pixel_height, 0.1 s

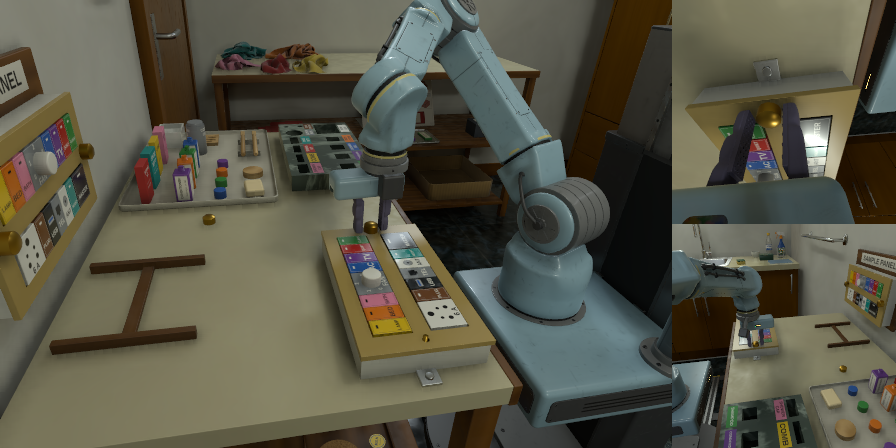R 75 337 617, 0 100 1, 96 0 26, 29. Camera 388, 1 48 87, 100 -2 0

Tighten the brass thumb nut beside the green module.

R377219052500452500500
